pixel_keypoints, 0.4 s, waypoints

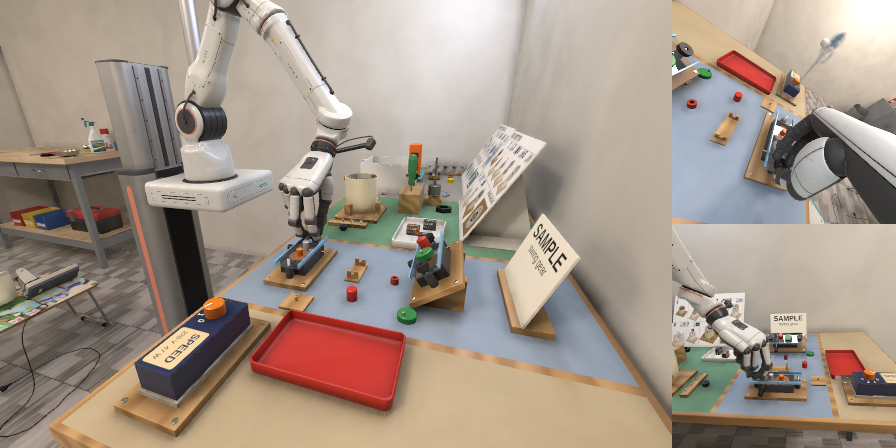R -52 19 758, 2 94 34, -52 30 -80, 9, tips 19 50 175, 36 81 177, 7 81 176, -14 59 80, -31 59 73. Base. Camera 340, -3 -94 -34

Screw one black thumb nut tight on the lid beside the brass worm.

R475439500481508493475512508t509546477i494477489m501480490r500502499l500501499 B500500500
